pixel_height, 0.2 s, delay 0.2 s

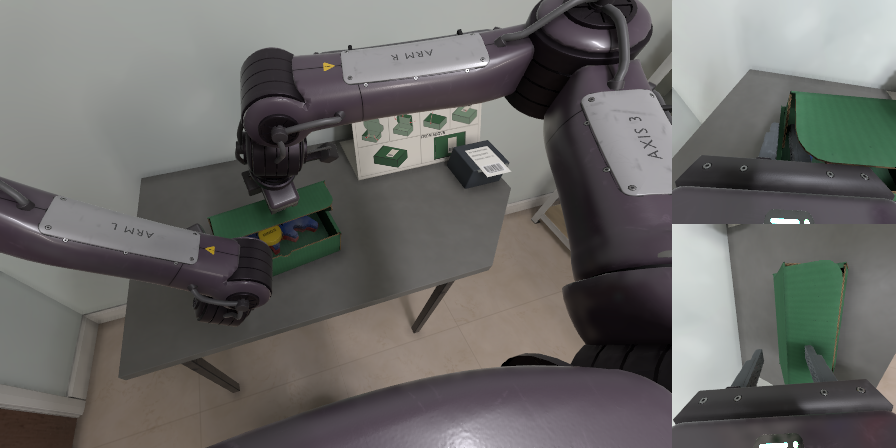R -124 420 396, -23 86 46, 39 51 -76, 59. L -242 510 340, -39 46 80, 90 2 43, 15. Base. Head -17 53. Camera 650, 0 80 60, 100 0 0

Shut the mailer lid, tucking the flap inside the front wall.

R272193224499500499501 L221258119490500497516 B500500500
